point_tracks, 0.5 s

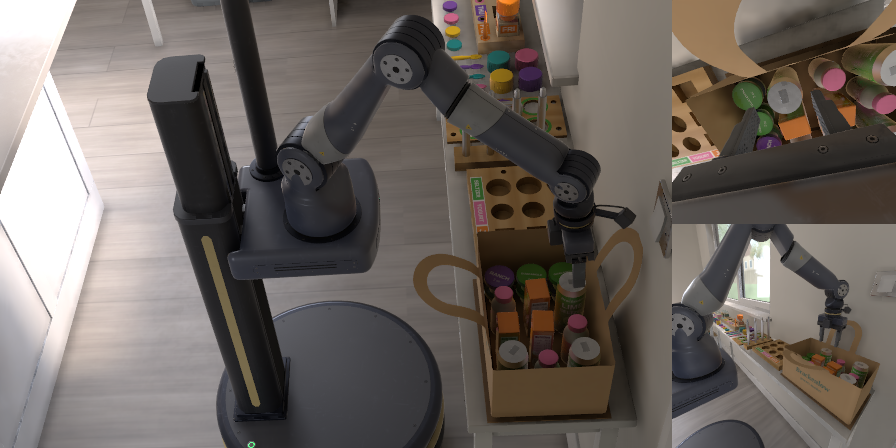R 432 75 1663, 19 68 70, -2 72 -69, 65. Base. Camera 1468, -11 -69 -72
0: (573.8, 218.9, 1.579)
1: (570.6, 247.3, 1.693)
2: (578.2, 282.6, 1.634)
base: (0.000, 0.000, 0.000)

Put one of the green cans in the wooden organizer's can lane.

0: (573.1, 221.9, 1.586)
1: (570.5, 250.2, 1.699)
2: (578.1, 285.3, 1.640)
